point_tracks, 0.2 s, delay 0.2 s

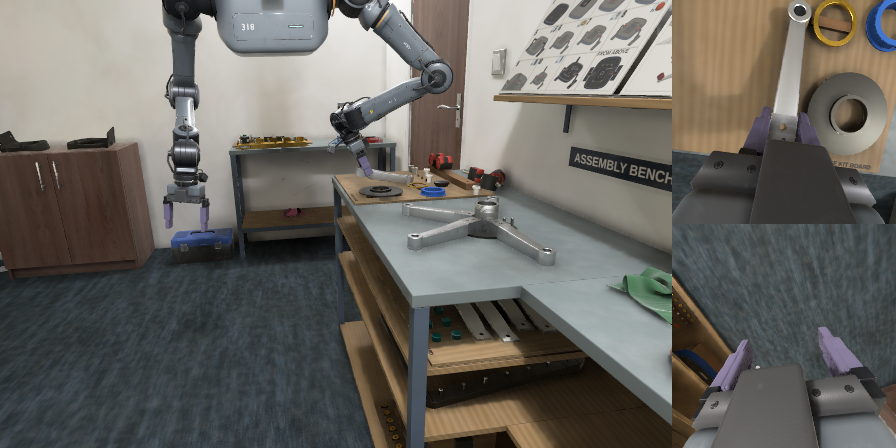R -439 4 1262, -8 96 25, -100 -9 3, 94. L 114 -195 1574, 44 84 32, 13 30 -95, 38. Base. Camera 363, -3 -95 -30
0: (185.3, 184.1, 1.232)
1: (204.8, 226.1, 1.260)
2: (166.7, 222.6, 1.264)
10: (352.1, 140.3, 1.535)
11: (367.8, 171.2, 1.546)
12: (364.7, 168.3, 1.601)
base: (0.000, 0.000, 0.000)

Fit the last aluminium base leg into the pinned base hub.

0: (185.4, 184.1, 1.230)
1: (205.0, 226.2, 1.259)
2: (166.8, 222.8, 1.263)
10: (372.0, 137.4, 1.440)
11: (388.1, 170.1, 1.454)
12: (385.3, 167.6, 1.499)
